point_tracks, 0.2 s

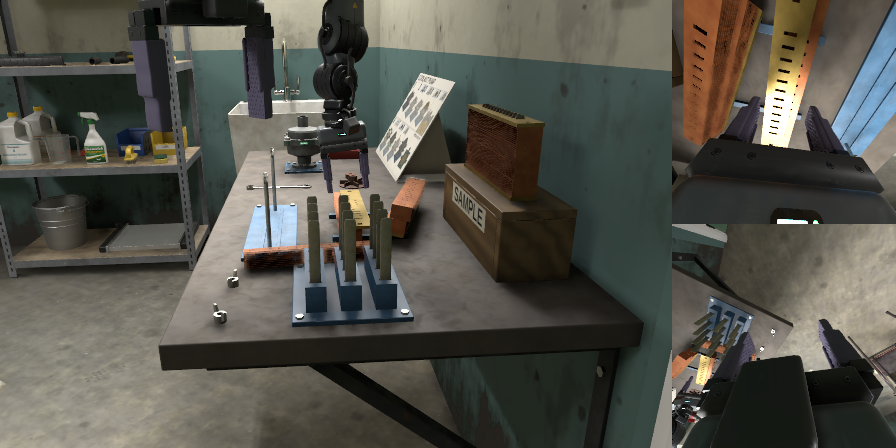R -113 -104 488, 2 95 33, -73 24 -64, 94. L 24 -84 1108, 12 94 33, -99 13 -2, 64. Base. Camera 374, -2 -95 -33
0: (198.6, -34.8, 0.449)
1: (262.8, 104.0, 0.525)
2: (152.8, 116.4, 0.452)
10: (339.8, 125.2, 1.069)
11: (326.5, 185.4, 1.108)
12: (366.6, 180.1, 1.109)
base: (0.000, 0.000, 0.000)

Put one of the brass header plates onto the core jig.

0: (198.3, -34.5, 0.449)
1: (262.4, 104.3, 0.525)
2: (152.4, 116.7, 0.452)
10: (342.1, 119.6, 1.067)
11: (323.9, 178.8, 1.105)
12: (364.2, 176.8, 1.109)
